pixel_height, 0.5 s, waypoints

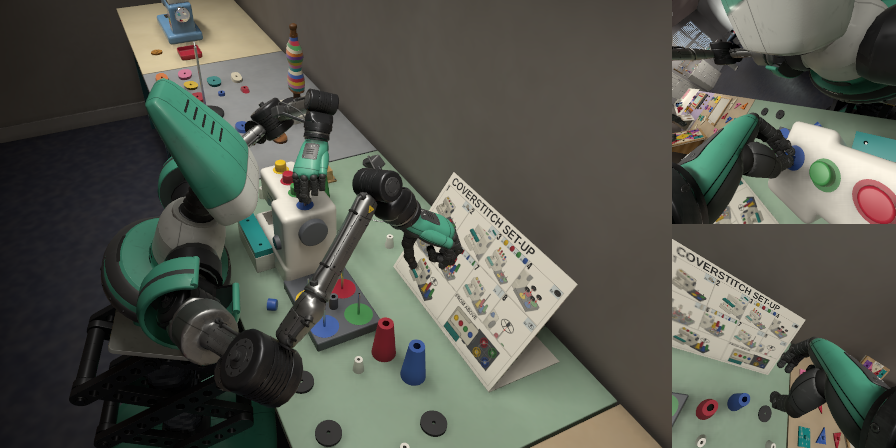R 165 683 728, 1 100 0, 99 -1 15, 37, tips 15 21 124, 24 73 126, 7 73 125, -10 41 65, -21 39 60. L -75 759 1032, 0 100 0, 24 0 97, 0, tips 15 -40 125, 24 -51 126, 7 -50 125, -10 -41 62, -22 -40 56. Base. Camera 1008, 0 63 77, 100 0 0

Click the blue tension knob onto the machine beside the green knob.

R427260325t500500500i500500500m500500500r500500500l500500500 L304194253500499500501t501490496i499504499m499504499r500499497l500499498 B500500500
